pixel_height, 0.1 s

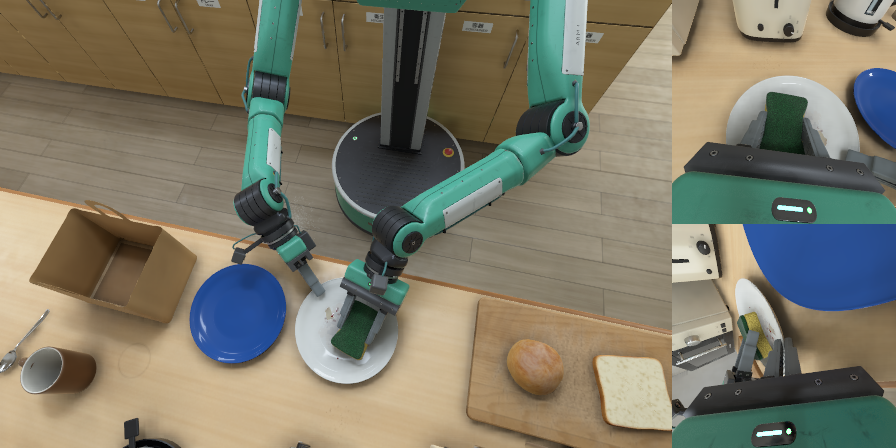R -106 748 202, 47 60 -65, -36 80 49, 4. L -28 736 120, -39 63 -68, -87 0 49, 49. Camera 771, -8 91 42, 100 9 0

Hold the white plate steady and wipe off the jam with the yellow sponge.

R316288022501500501496 L353334034500500500499
